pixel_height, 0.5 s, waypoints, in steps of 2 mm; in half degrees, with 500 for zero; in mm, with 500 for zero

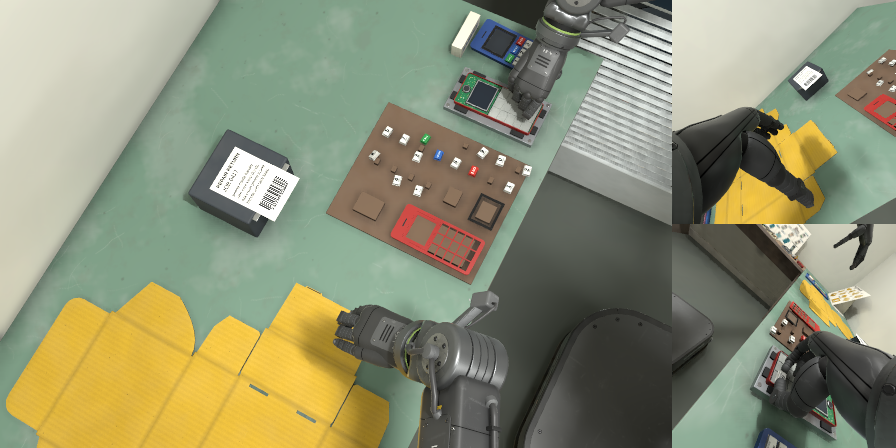R 200 1184 557, -4 100 -8, -53 -9 -84, 4, tips 15 26 90, 15 49 92, 6 36 58, -8 35 51, -18 33 47. L -29 999 168, 0 100 0, 88 0 -48, 81, tips 13 10 103, 18 -89 104, 3 -90 105, -11 -90 102, -24 -88 86. Camera 2010, -9 95 30, 100 9 0

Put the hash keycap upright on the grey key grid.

R533105412500500500496t500503499i500497498m500500501r500500500l500500500 L386336506
